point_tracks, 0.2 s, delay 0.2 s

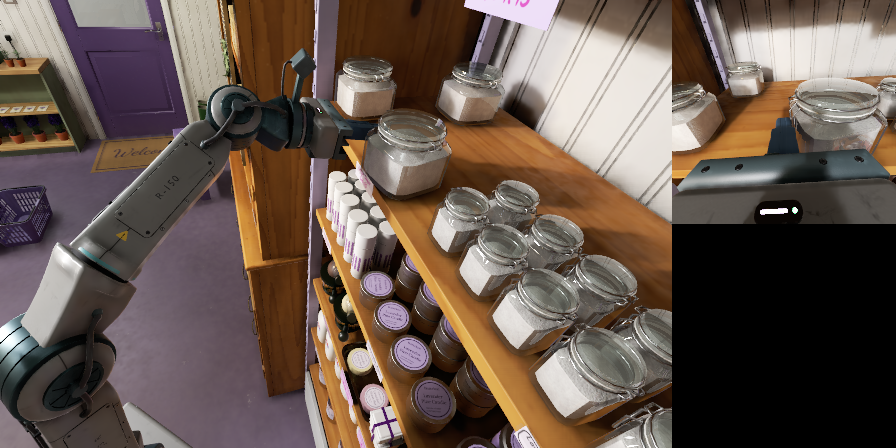R 68 -147 548, 92 -3 40, 32 64 -70, 0. Camera 1926, 7 -74 -67
0: (306.2, 124.8, 0.500)
1: (375.0, 128.2, 0.555)
2: (380.2, 133.7, 0.541)

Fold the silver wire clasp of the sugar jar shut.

0: (307.3, 127.3, 0.499)
1: (376.1, 130.8, 0.554)
2: (381.3, 136.5, 0.540)
